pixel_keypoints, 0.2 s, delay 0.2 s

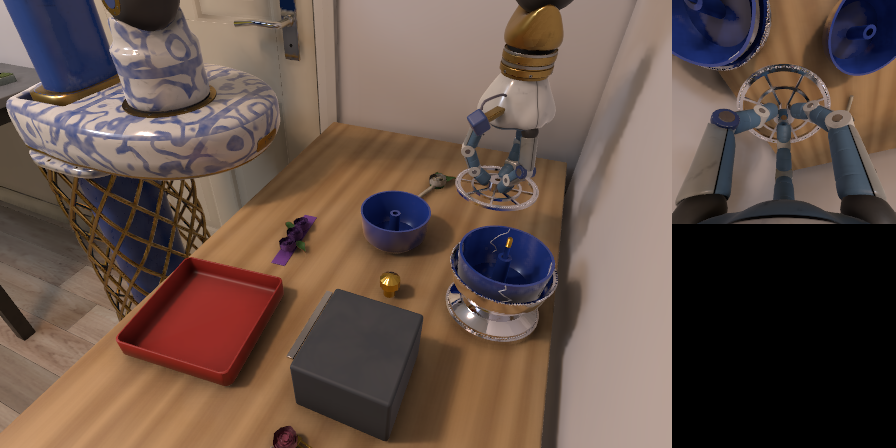R 230 -66 601, 3 78 62, -23 -60 76, 17, tips 0 -17 145, 14 9 145, -15 8 146. Base. Camera 1256, -3 -78 -62

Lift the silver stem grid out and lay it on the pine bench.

R661377641649483636642471614t500519489i474484480m527485480 B500500500
